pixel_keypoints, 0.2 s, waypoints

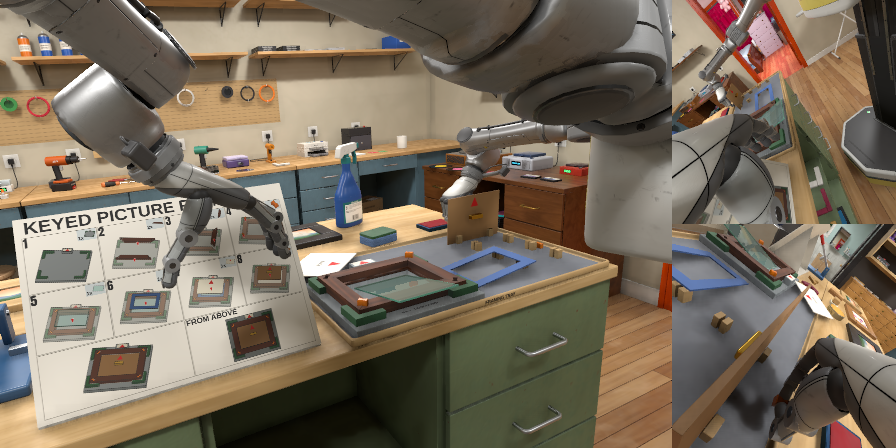R 357 13 1311, 7 96 26, -88 18 -43, 0, tips 18 42 122, 19 61 124, 7 47 70, -11 45 62. L -135 57 578, 7 96 26, -79 21 -58, 104, tips 7 24 126, 25 -126 126, 7 -127 126, -12 -127 123. Base. Camera 1266, -7 -96 -26

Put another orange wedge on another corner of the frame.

R621425492624485493617488490t501507497i501493496m500501498r500500500 L382426499349584502435546498t500501500i501500499m500500500r500499500 B500500500
